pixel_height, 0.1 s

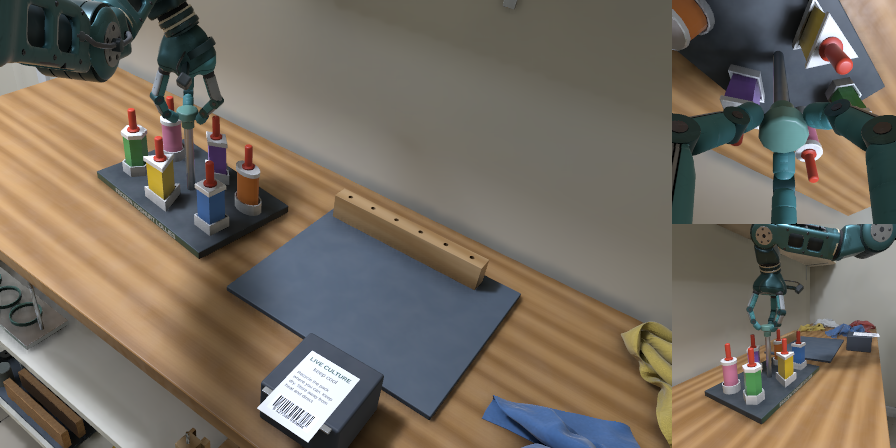R -209 528 979, -7 99 13, -92 -11 37, 35, tips 0 -26 152, 22 13 152, -22 13 153. Base. Camera 711, 6 61 79, 100 -10 0

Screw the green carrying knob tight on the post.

R187110183501451500503t500498500i501501500m499501500 B500500500
